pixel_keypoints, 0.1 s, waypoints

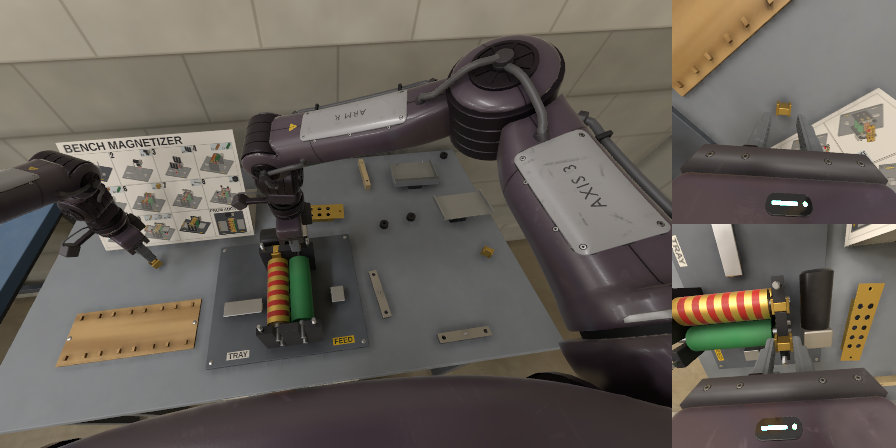R -94 39 634, 1 59 81, -13 -80 58, 25. L -499 76 714, 0 59 81, -85 -43 31, 37. Base. Camera 1510, 0 -59 -81

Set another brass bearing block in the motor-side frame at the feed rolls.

R452484531460541530459521523 L279502499 B500500500
